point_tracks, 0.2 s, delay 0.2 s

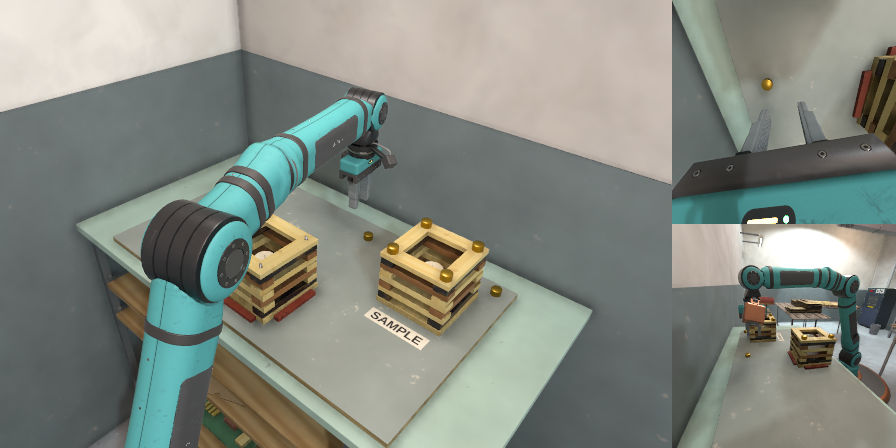R 54 -59 1229, -3 83 56, -56 45 -70, 38. Base. Camera 789, 2 -82 -57
0: (360.6, 152.3, 1.162)
1: (364.1, 192.9, 1.250)
2: (351.2, 203.2, 1.209)
base: (0.000, 0.000, 0.000)

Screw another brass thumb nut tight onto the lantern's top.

0: (372.2, 170.3, 1.209)
1: (373.5, 207.7, 1.298)
2: (364.1, 219.1, 1.255)
